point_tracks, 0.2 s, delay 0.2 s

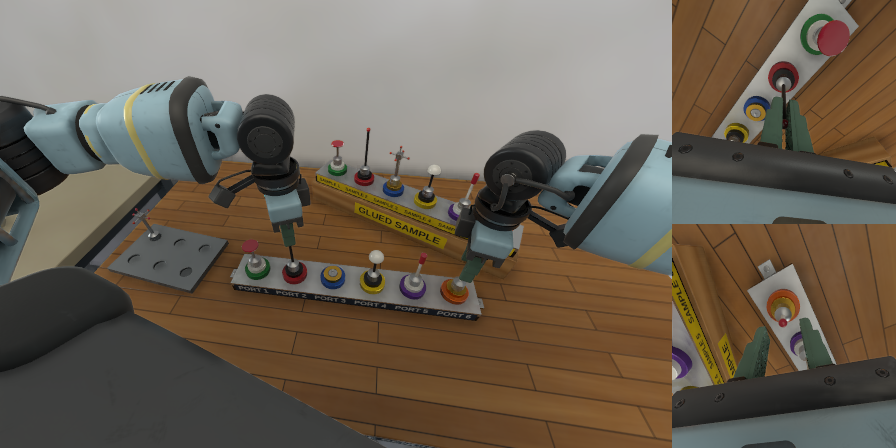R 236 74 488, 1 71 71, -38 65 -65, 36. L -88 24 505, 1 71 70, -31 -67 68, 6. Base. Head 24 45. Camera 521, 0 -71 -71
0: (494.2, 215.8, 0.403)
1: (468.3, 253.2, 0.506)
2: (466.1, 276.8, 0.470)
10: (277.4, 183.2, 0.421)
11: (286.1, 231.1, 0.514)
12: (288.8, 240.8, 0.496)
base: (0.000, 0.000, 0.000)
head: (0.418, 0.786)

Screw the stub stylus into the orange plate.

0: (486.8, 229.6, 0.425)
1: (463.5, 262.7, 0.528)
2: (461.0, 286.0, 0.492)
10: (277.3, 183.5, 0.422)
11: (279.2, 232.2, 0.513)
12: (296.1, 240.3, 0.498)
